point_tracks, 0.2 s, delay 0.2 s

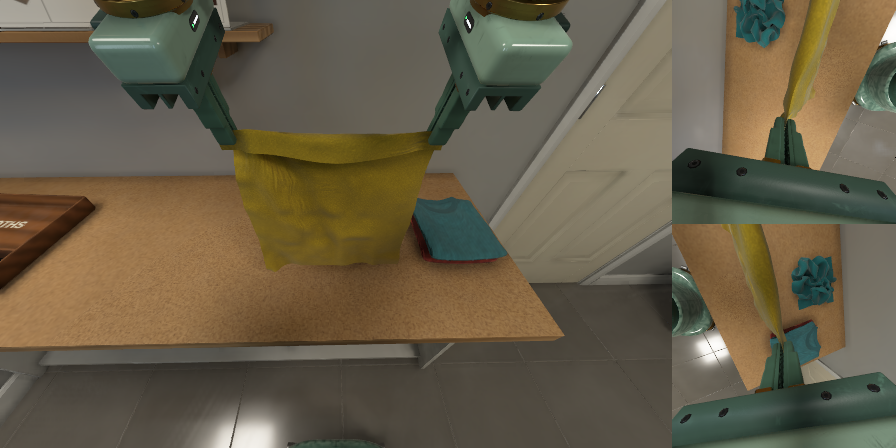R 125 -112 270, -2 41 91, -1 -91 41, 2. L -133 -112 269, 0 41 91, 2 91 -41, 2. Base. Head 0 46. Camera 1267, 0 -70 -72
0: (511.9, -1.2, 0.160)
1: (440.3, 137.3, 0.265)
2: (436.7, 123.4, 0.275)
10: (148.5, -3.3, 0.160)
11: (222.3, 136.9, 0.264)
12: (225.8, 123.0, 0.274)
base: (0.000, 0.000, 0.000)
head: (0.001, 0.799)

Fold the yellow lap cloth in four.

0: (519.7, -6.0, 0.158)
1: (444.6, 135.9, 0.263)
2: (440.6, 121.1, 0.273)
10: (141.8, -8.0, 0.158)
11: (218.9, 135.6, 0.262)
12: (222.7, 121.3, 0.272)
